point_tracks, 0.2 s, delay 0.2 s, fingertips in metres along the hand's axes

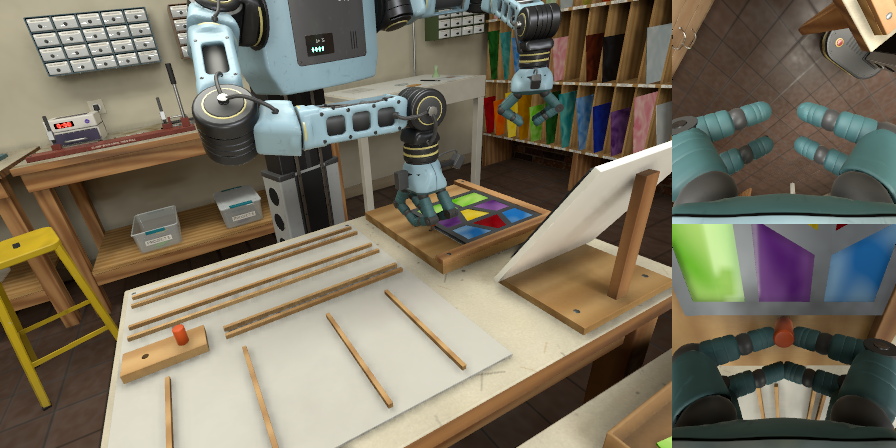R 167 6 700, 14 89 43, 42 34 -84, 8, tips 19 -12 107, 19 12 107, -19 4 107, -19 -5 106. L 453 -229 871, 12 89 43, -93 -5 37, 20, tips 19 18 109, 19 -18 109, -19 -18 109, -19 18 109. Base. Camera 1211, -13 -89 -43
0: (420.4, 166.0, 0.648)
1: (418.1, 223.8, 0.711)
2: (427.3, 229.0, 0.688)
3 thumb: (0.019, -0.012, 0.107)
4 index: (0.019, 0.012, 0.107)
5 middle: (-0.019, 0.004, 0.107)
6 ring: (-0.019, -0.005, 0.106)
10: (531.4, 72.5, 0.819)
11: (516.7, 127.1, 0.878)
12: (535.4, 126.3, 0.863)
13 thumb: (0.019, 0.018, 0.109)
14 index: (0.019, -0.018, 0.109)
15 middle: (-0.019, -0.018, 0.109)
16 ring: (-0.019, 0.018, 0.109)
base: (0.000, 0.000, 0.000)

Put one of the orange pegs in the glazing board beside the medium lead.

0: (419.2, 166.3, 0.649)
1: (418.2, 224.7, 0.710)
2: (424.6, 228.4, 0.693)
3 thumb: (0.019, 0.001, 0.098)
4 index: (0.019, -0.008, 0.088)
5 middle: (-0.019, -0.014, 0.087)
6 ring: (-0.019, 0.013, 0.088)
10: (531.3, 72.5, 0.819)
11: (516.6, 127.0, 0.878)
12: (535.4, 126.2, 0.863)
